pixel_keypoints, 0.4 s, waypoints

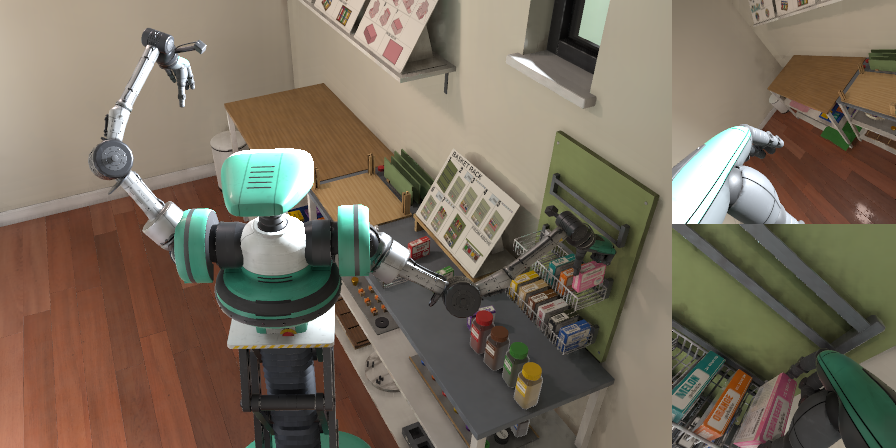R 706 116 1723, 11 78 61, 92 -32 23, 54, tips 15 0 125, 15 94 126, 6 45 63, -10 42 56, -22 41 51. L -429 -372 1780, 4 80 60, -1 60 -80, 96, tips 15 12 123, 21 -106 124, 4 -106 125, -13 -107 122, -28 -104 102. Base. Camera 1543, -4 -80 -60

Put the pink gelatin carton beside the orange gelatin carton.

R755530515740583516758572513t500517500i501484501m500500500r500500500l500500500 L342245500346319500354293500 B500500500
